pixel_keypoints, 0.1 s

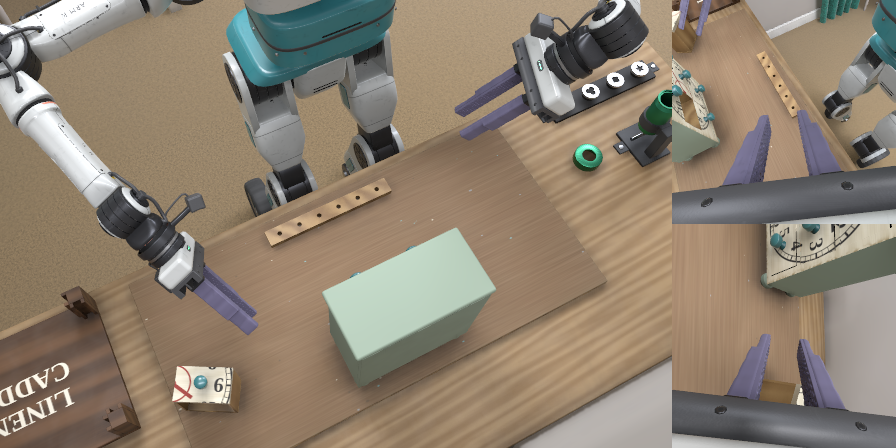R -145 155 1050, 67 66 35, 17 32 -93, 35. L 213 -167 1045, -66 38 65, -11 -90 41, 35. Base. Camera 1147, -1 -42 -91

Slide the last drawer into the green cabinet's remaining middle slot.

R334588475391638482388671485 L692288500
